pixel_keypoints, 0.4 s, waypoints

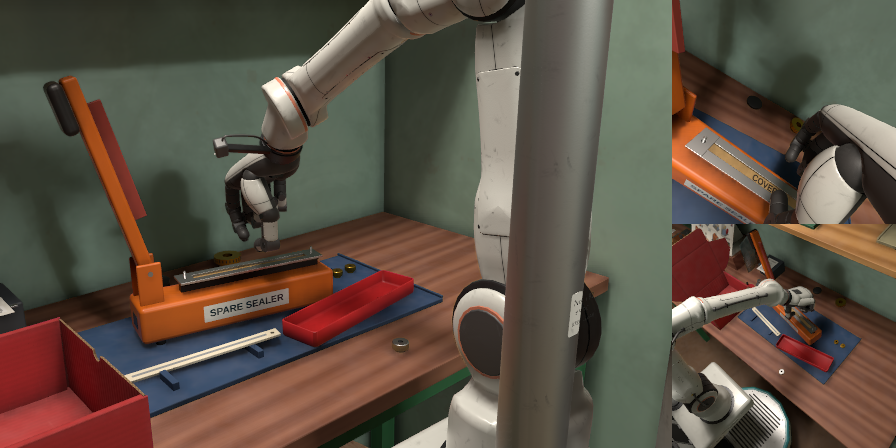R -141 39 1138, 2 95 31, -51 -26 82, 28, tips 23 32 154, 24 100 156, 9 62 105, -14 57 93, -30 55 85. Camera 507, -1 -95 -30

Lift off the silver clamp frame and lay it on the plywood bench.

R407453498416559499405548495t500499500i500499500m500500499r500500500l500500500
